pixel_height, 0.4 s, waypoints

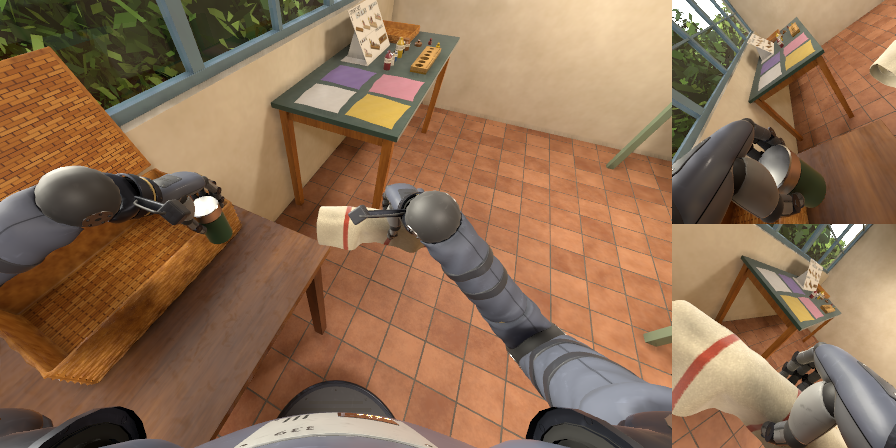R 122 451 368, 1 98 18, 0 -18 98, 52, tips 15 8 124, 21 75 126, 4 75 126, -13 72 121, -28 69 109. L -258 400 338, 4 99 14, -26 14 -96, 48, tips 14 -13 125, 20 -76 126, 4 -76 125, -13 -70 122, -27 -72 109. Base. Head 0 52. Camera 664, 0 79 62, 100 0 0

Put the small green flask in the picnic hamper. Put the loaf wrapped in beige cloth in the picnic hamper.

R389218213500500500485t500521498i500486497m500492498r500498500l500500500 L209213264500500500485t501482497i499510499m501507498r500500500l500500500 B502500513
